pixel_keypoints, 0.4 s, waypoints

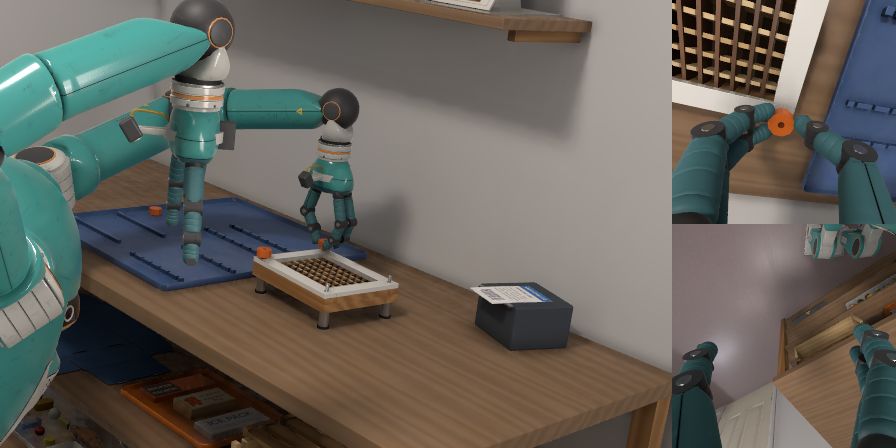R -173 9 1294, -11 96 26, -20 -28 94, 126, tips 0 -75 146, 12 74 147, -12 74 147. L -21 25 2001, -11 96 26, -75 -25 61, 18, tips 0 17 146, 12 -17 147, -12 -19 147. Base. Camera 637, 11 -96 -26

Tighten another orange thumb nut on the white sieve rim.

R358359500 L495422500484517498490522502t500476487i500517492m500520493 B500500500
